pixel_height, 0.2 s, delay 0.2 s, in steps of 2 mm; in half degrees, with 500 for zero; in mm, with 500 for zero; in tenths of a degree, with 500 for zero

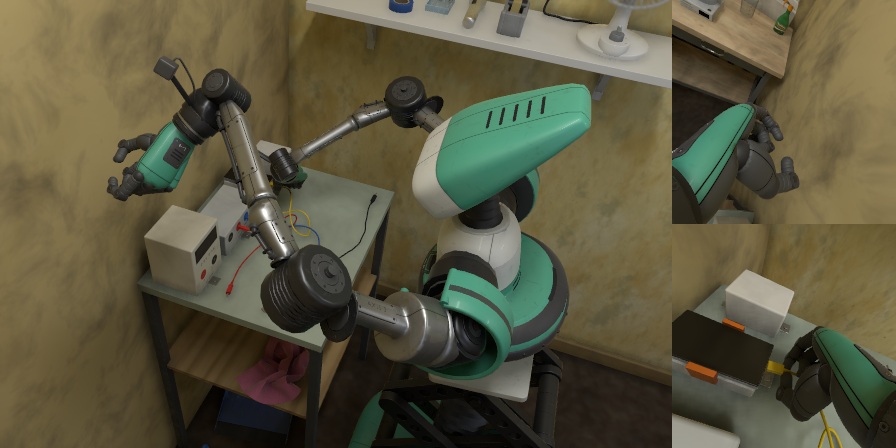R -93 1072 1286, -25 96 11, 40 0 92, 0, tips 15 40 104, 19 54 107, 7 45 63, -10 42 56, -22 42 51. L -315 606 754, -86 46 24, 5 -39 92, 14, tips 17 -27 107, 17 -67 108, 6 -44 74, -10 -40 66, -22 -39 60. Base. Camera 1901, 4 68 73, 100 -6 0

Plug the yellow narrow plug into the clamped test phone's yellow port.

R274189416500499500501t504512494i503486492m500500500r500500500l501499501 L109171647500500500501t499500500i500500500m500500500l501500500 B500500500
